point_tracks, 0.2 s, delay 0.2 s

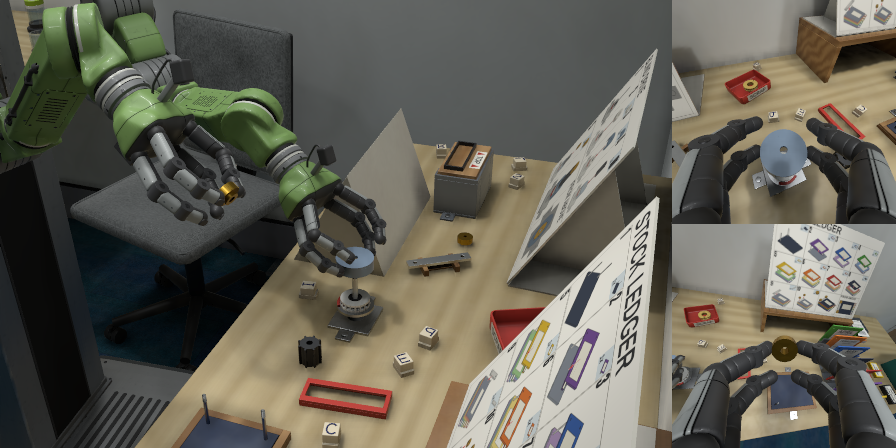R -134 -25 890, 66 74 -15, -44 21 -88, 23, tips 19 -18 147, 18 20 147, -18 15 145, -18 -16 145. L 30 39 1140, 61 76 -20, -69 39 -61, 47, tips 18 32 146, 18 -32 147, -18 -33 147, -18 33 147. Base. Camera 741, -3 -86 -51
0: (146.9, 122.0, 0.908)
1: (225.0, 196.5, 0.909)
2: (203.2, 203.6, 0.871)
3: (0.019, -0.018, 0.147)
4: (0.018, 0.020, 0.147)
5: (-0.018, 0.015, 0.145)
6: (-0.018, -0.016, 0.145)
10: (305.1, 186.7, 1.164)
11: (340.1, 260.5, 1.119)
12: (372.2, 240.9, 1.160)
13: (0.018, 0.032, 0.146)
14: (0.018, -0.032, 0.147)
15: (-0.018, -0.033, 0.147)
16: (-0.018, 0.033, 0.147)
base: (0.000, 0.000, 0.000)

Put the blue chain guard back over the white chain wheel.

0: (147.0, 122.0, 0.908)
1: (221.6, 197.6, 0.902)
2: (207.2, 202.3, 0.878)
3: (0.019, -0.015, 0.146)
4: (0.018, 0.015, 0.146)
5: (-0.018, 0.016, 0.146)
6: (-0.018, -0.016, 0.146)
10: (305.0, 193.7, 1.171)
11: (339.8, 267.4, 1.126)
12: (371.7, 247.7, 1.167)
14: (0.018, -0.032, 0.146)
15: (-0.018, -0.022, 0.145)
16: (-0.018, 0.022, 0.145)
